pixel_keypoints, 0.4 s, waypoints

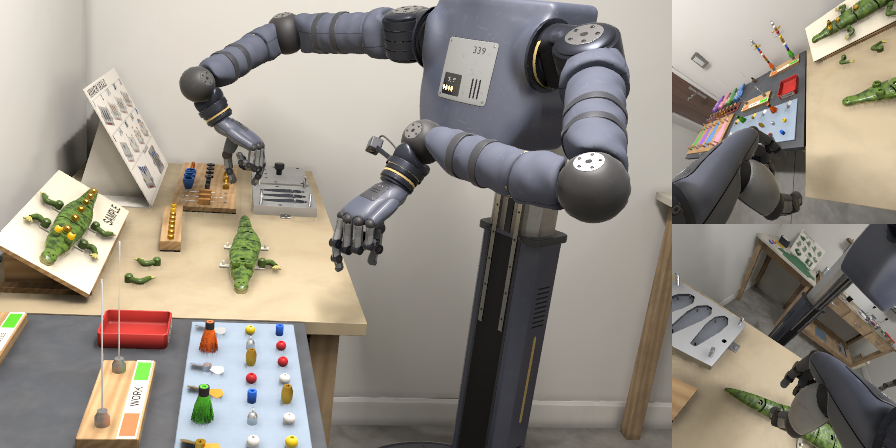R -198 -98 1666, -9 95 29, 100 8 4, 18, tips 15 24 124, 15 69 125, 7 44 74, -10 41 66, -21 39 60. L 33 59 1263, -9 95 29, 80 -11 59, 34, tips 15 -13 124, 15 -80 125, 6 -43 74, -10 -41 66, -21 -39 60. Base. Camera 527, 9 -95 -29

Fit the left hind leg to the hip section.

R384369446375453451388457443t500505499i501494499m500500500r500500499l500500500 L526447500t500500500i500500500m500499499r500500499l500500500
